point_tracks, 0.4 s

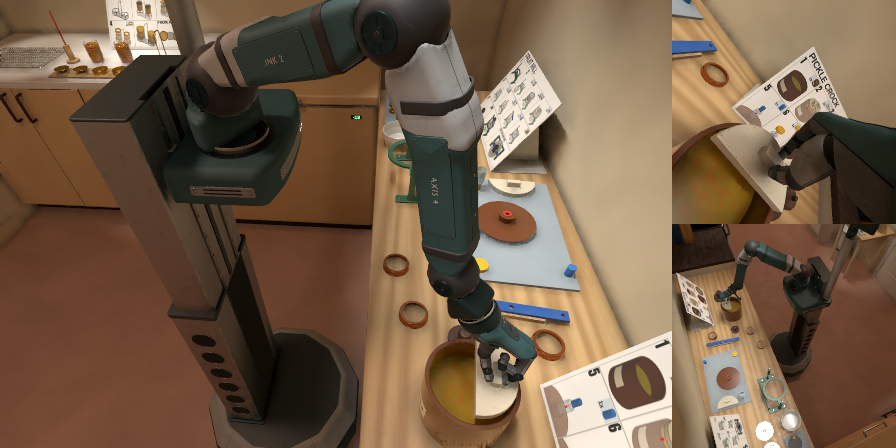R 281 265 685, -4 88 48, 97 15 -19, 3, tips 15 34 124, 16 60 125, 7 45 63. Base. Camera 872, -4 -71 -70
0: (515.2, 323.6, 0.627)
1: (490.1, 374.4, 0.687)
2: (504.2, 377.4, 0.683)
3: (0.015, 0.034, 0.124)
4: (0.016, 0.060, 0.125)
5: (0.007, 0.045, 0.063)
base: (0.000, 0.000, 0.000)

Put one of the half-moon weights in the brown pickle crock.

0: (507.5, 336.1, 0.656)
1: (485.1, 383.9, 0.716)
2: (496.7, 386.4, 0.712)
3: (0.016, 0.048, 0.119)
4: (0.018, 0.046, 0.120)
